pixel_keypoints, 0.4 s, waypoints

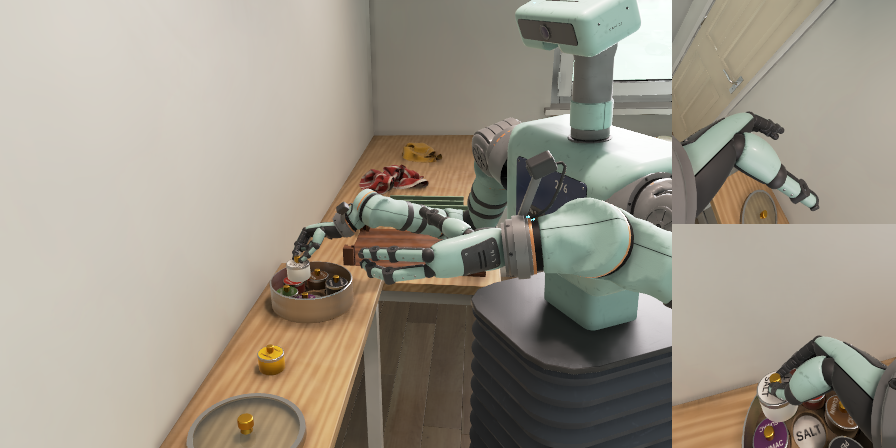R -86 77 1453, -53 81 -25, -69 -24 68, 2, tips 13 28 104, 13 50 106, 6 37 54. L 69 12 695, -67 -24 71, 71 -50 50, 81, tips 13 10 103, 18 -89 104, 3 -89 105. Base. Camera 746, -6 -93 -37

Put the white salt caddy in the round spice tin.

R505488517477548525472545522t502513496i502487495m500501499 L651560500590483500530550500 B500500500
